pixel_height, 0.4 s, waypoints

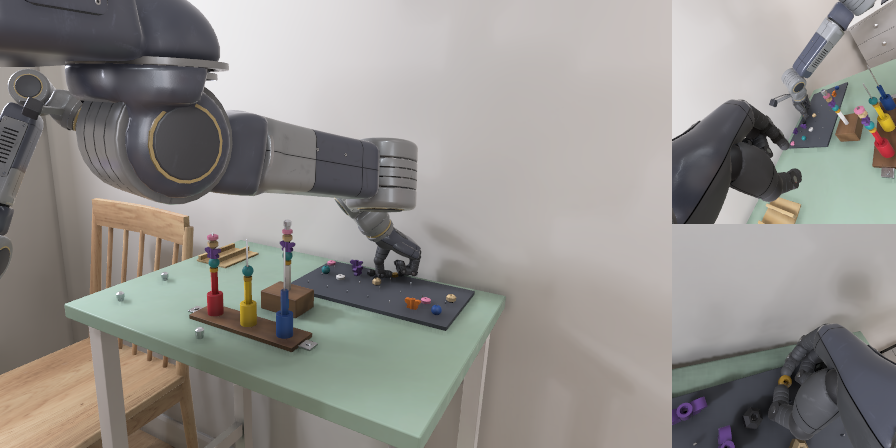R 139 387 999, -3 98 17, 96 -2 29, 4, tips 18 32 107, 19 57 109, 7 44 74, -10 41 66, -21 39 60. L -341 149 901, 44 90 4, -90 44 -8, 14, tips 15 -27 125, 15 -68 126, 6 -44 74, -10 -40 66, -22 -39 60. Base. Camera 391, 1 26 97, 100 -2 0

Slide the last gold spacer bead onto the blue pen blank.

R395277006500500500496t500505497i501494496m500500496r500500496l501501496 L149171242500500500499t500500500i500500500m500501500r500500500l500500500
